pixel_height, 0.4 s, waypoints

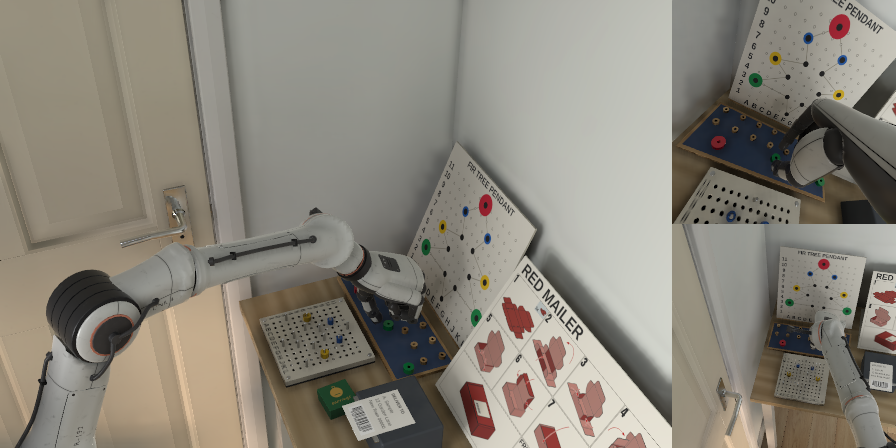R 79 1119 1164, -3 99 13, 97 0 25, 10, tips 21 44 177, 22 89 179, 9 62 105, -14 57 94, -30 55 85. Base. Camera 1169, -1 61 79, 100 2 0

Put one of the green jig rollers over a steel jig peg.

R388320029500500499501t500500500i500500500m500499499r500500500l500500500 B500500500
